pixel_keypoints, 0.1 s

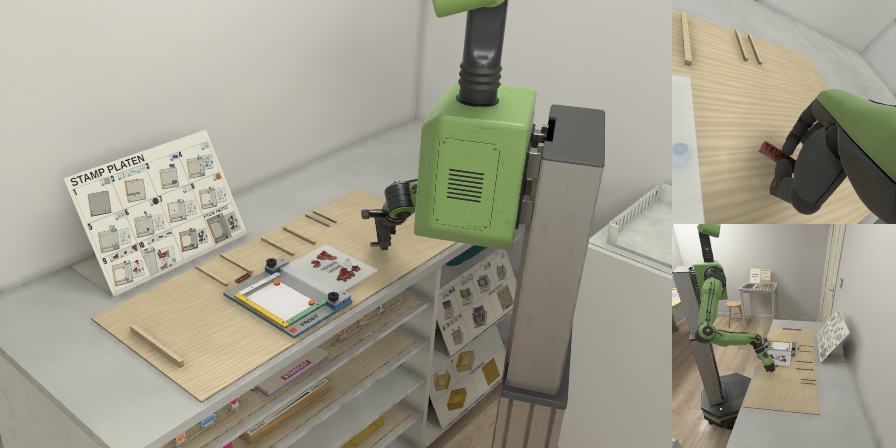R 118 56 2009, -3 85 53, -11 -52 84, 1, tips 18 35 106, 18 57 108, 6 44 62, -10 43 56. Base. Camera 1067, 2 -87 -49

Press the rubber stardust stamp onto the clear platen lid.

R545480505543542506543538503t501505498i501495497m500500500r500500500 B500500500
